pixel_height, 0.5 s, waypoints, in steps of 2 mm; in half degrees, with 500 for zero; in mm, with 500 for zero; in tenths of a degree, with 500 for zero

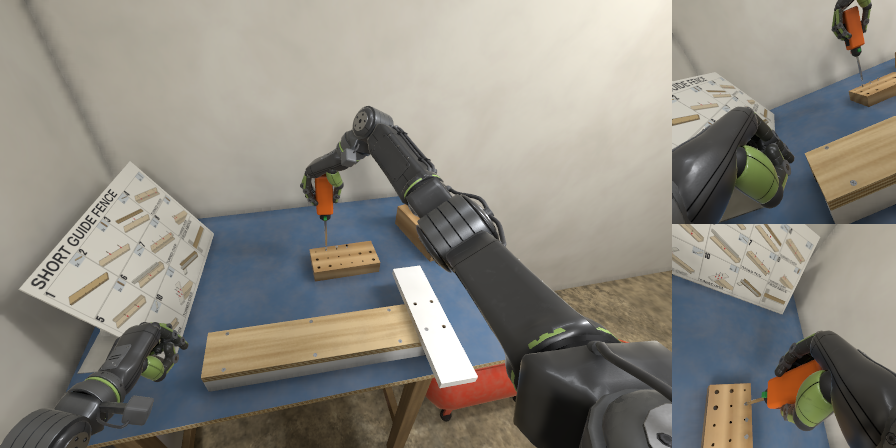R -34 437 628, -2 100 -2, -95 -1 32, 30, tips -5 21 121, 22 61 123, 4 71 125, -11 78 121, -29 69 109. L -285 541 310, 28 83 48, 16 46 -88, 0, tips 21 -44 80, 17 -48 124, 6 -44 75, -10 -40 66, -22 -38 59. Base. Camera 1449, 0 63 78, 100 0 0

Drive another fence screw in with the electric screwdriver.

R321203505508500501479t513547481i498491497m501482493r500493500l502497500 L180345454500500500500t500500500i499500500m500501500r500500500l501500501 B500500500
